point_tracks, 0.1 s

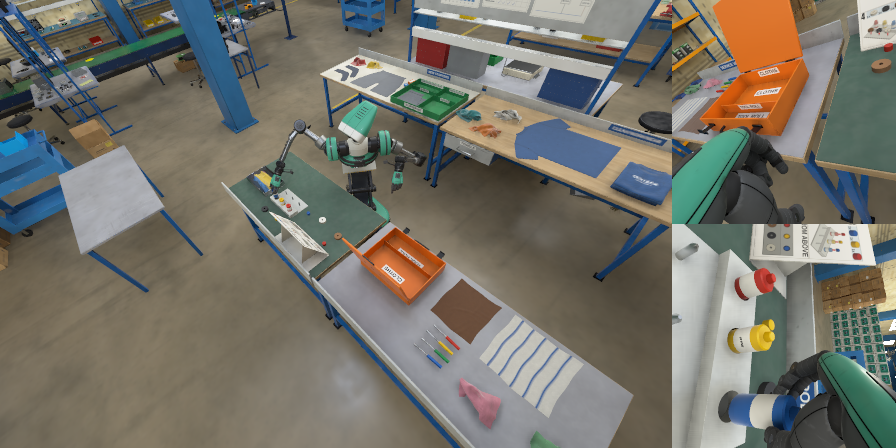R -501 -269 2274, -43 59 68, 6 77 -64, 31, tips 15 23 124, 24 68 126, 6 68 125, -10 43 56, -22 42 51. L 410 -249 2038, -7 67 73, 14 -72 68, 23, tips 15 -21 124, 15 -73 125, 6 -43 74, -10 -40 66, -21 -39 60. Base. Camera 1656, -12 -62 -78
0: (277.7, 179.5, 2.193)
1: (273.6, 187.7, 2.290)
2: (273.1, 192.1, 2.258)
3: (0.015, 0.023, 0.124)
4: (0.024, 0.068, 0.126)
5: (0.006, 0.068, 0.125)
6: (-0.010, 0.043, 0.056)
7: (-0.022, 0.042, 0.051)
10: (395.1, 175.6, 1.950)
11: (391.3, 186.9, 2.053)
12: (391.3, 190.6, 2.024)
13: (0.015, -0.021, 0.124)
14: (0.015, -0.073, 0.125)
15: (0.006, -0.043, 0.074)
16: (-0.010, -0.040, 0.066)
17: (-0.021, -0.039, 0.060)
base: (0.000, 0.000, 0.000)

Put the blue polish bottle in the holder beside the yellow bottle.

0: (277.6, 179.8, 2.194)
1: (273.5, 188.6, 2.287)
2: (273.2, 191.7, 2.264)
3: (0.017, 0.040, 0.120)
4: (0.023, 0.058, 0.123)
5: (0.006, 0.060, 0.122)
10: (395.1, 175.6, 1.950)
11: (391.4, 186.9, 2.053)
12: (391.4, 190.7, 2.024)
13: (0.015, -0.020, 0.124)
16: (-0.010, -0.040, 0.065)
17: (-0.021, -0.039, 0.059)
